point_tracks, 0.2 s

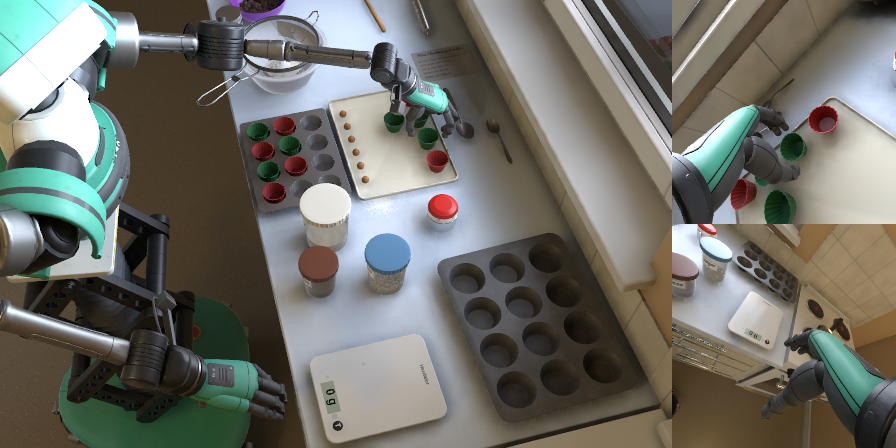R -148 271 1215, 2 58 82, 99 -9 4, 96, tips 15 -12 123, 21 106 124, 4 106 125, -13 107 122, -28 104 102. L 204 -206 1728, 1 58 82, -100 5 -2, 58, tips 15 -11 125, 24 -84 126, 6 -83 125, -10 -40 66, -22 -39 59. Base. Camera 1338, -2 -58 -82
0: (229.3, 364.1, 1.117)
1: (201.9, 401.2, 1.213)
2: (276.6, 393.7, 1.217)
3: (0.015, -0.012, 0.123)
4: (0.021, 0.106, 0.124)
5: (0.004, 0.106, 0.125)
6: (-0.013, 0.107, 0.122)
7: (-0.028, 0.104, 0.102)
10: (432.1, 91.0, 1.630)
11: (409.7, 130.8, 1.727)
12: (444.8, 129.0, 1.729)
13: (0.015, -0.011, 0.125)
14: (0.024, -0.084, 0.126)
15: (0.006, -0.083, 0.125)
16: (-0.010, -0.040, 0.066)
17: (-0.022, -0.039, 0.059)
base: (0.000, 0.000, 0.000)

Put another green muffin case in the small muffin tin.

0: (229.4, 364.4, 1.117)
1: (202.0, 401.4, 1.213)
2: (276.7, 393.9, 1.217)
10: (431.8, 93.2, 1.635)
11: (411.5, 132.6, 1.732)
12: (442.6, 131.1, 1.734)
13: (0.015, -0.015, 0.125)
14: (0.024, -0.079, 0.126)
15: (0.006, -0.078, 0.125)
17: (-0.021, -0.039, 0.059)
